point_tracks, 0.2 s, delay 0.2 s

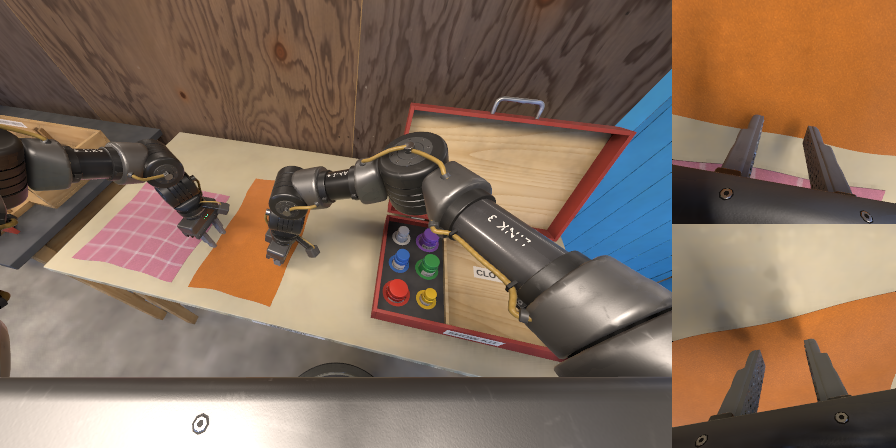R -158 89 725, -25 51 83, -28 78 -56, 40. L -362 40 759, 8 61 79, -29 77 -56, 40. Base. Head 0 54. Camera 679, 0 -59 -81
0: (283.6, 234.1, 0.626)
1: (284.4, 245.1, 0.741)
2: (276.1, 262.5, 0.708)
10: (195.0, 210.6, 0.664)
11: (210.1, 244.2, 0.742)
12: (221.1, 228.4, 0.776)
base: (0.000, 0.000, 0.000)
head: (-0.001, 0.943)

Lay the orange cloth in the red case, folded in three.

0: (285.8, 239.5, 0.648)
1: (286.3, 249.3, 0.764)
2: (278.3, 266.5, 0.731)
10: (199.6, 216.8, 0.688)
11: (213.8, 248.8, 0.766)
12: (224.2, 233.2, 0.800)
